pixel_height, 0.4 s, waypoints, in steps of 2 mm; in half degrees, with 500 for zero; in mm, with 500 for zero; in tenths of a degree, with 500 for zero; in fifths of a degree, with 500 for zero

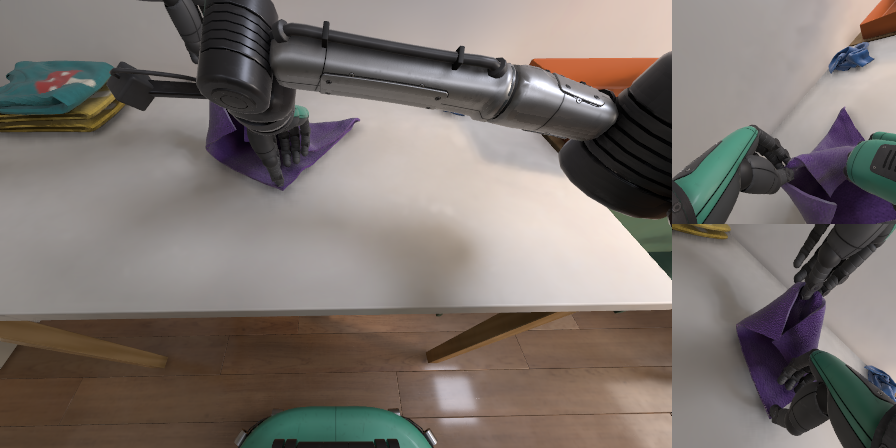R -92 262 305, 1 100 0, -10 0 100, 30, tips 15 24 124, 21 69 125, 4 69 125, -12 70 121, -28 72 109. L -167 150 388, 6 99 13, -34 14 -93, 0, tips 15 -42 125, 22 -57 125, 5 -54 126, -13 -49 122, -28 -51 110. Base. Head 0 32. Camera 1086, 0 81 59, 100 0 0

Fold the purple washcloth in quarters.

R279171409500500500499t500500500i499499500m500500500r500500500l500499500 L221070468500499500500t504465481i498518492m500513494l500501500 B499499500 E502500
